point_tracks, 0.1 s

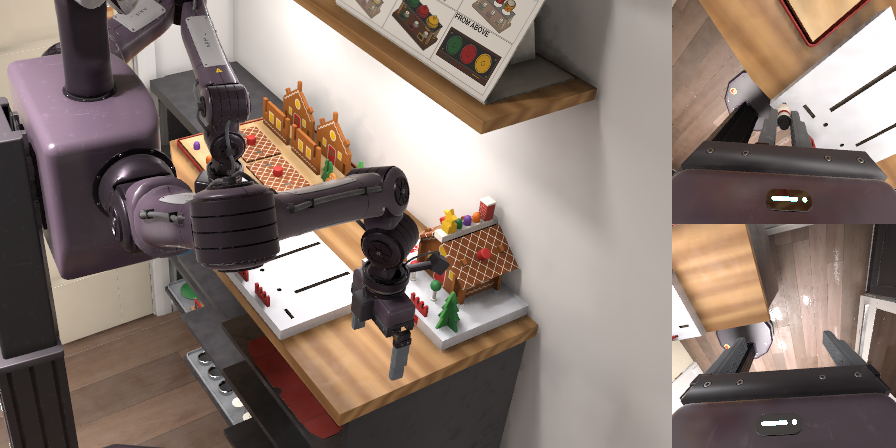R 63 188 1400, -6 80 59, 45 55 -70, 110. L -217 13 1798, -6 80 59, 98 17 -14, 18. Base. Camera 1169, 6 -80 -59
0: (383.0, 285.5, 1.329)
1: (356.1, 318.3, 1.445)
2: (396.9, 372.7, 1.354)
10: (224.7, 179.3, 1.727)
11: (234.8, 231.2, 1.795)
12: (216.6, 228.0, 1.800)
base: (0.000, 0.000, 0.000)

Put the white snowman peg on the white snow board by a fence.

0: (383.0, 285.6, 1.329)
1: (356.1, 318.4, 1.445)
2: (396.9, 372.8, 1.354)
10: (224.7, 181.4, 1.729)
11: (230.5, 232.4, 1.799)
12: (220.7, 230.6, 1.801)
